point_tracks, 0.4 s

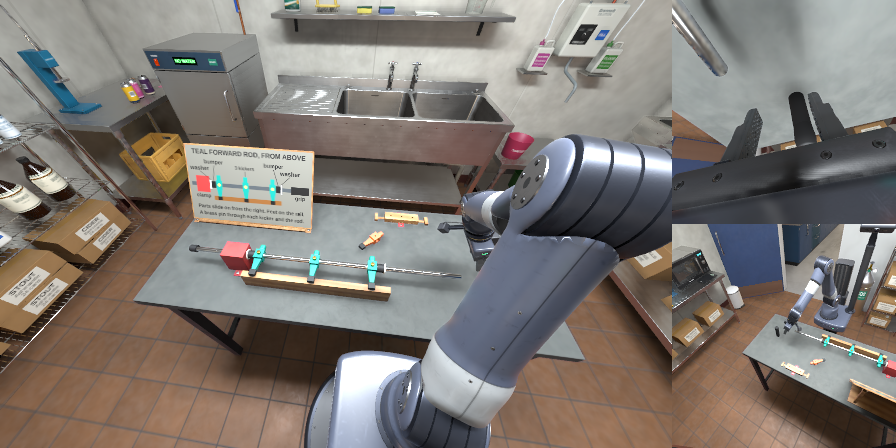R 425 104 676, 37 66 66, 13 -74 66, 54. Base. Head 8 48. Camera 1526, 0 -67 -74
0: (477.5, 232.6, 0.598)
1: (479.5, 268.3, 0.652)
2: (472.4, 247.6, 0.701)
base: (0.000, 0.000, 0.000)
head: (0.140, 0.838)

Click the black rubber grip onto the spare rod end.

0: (472.4, 239.6, 0.634)
1: (491.0, 270.1, 0.668)
2: (483.0, 249.7, 0.718)
